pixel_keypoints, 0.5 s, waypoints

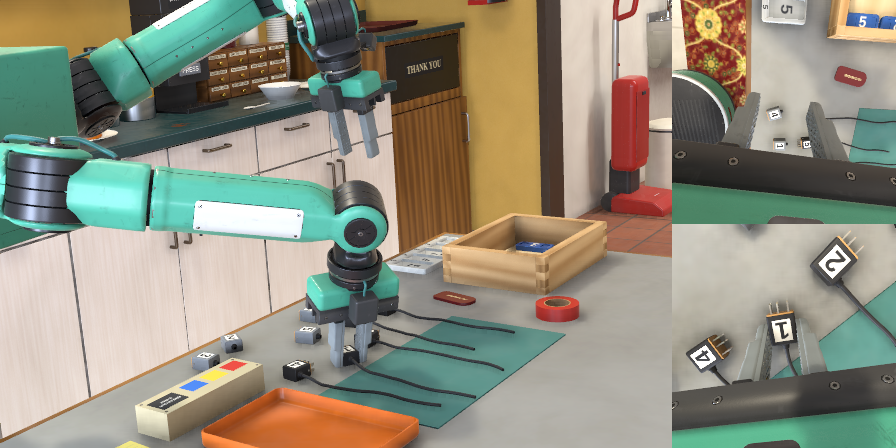R 17 171 1421, -4 87 50, 92 -16 36, 24. L 35 -119 1678, 21 89 40, 74 12 -66, 46. Camera 521, -7 -97 -24

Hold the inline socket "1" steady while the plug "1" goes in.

R515551498505670499518666493 L506287498538396501505392499
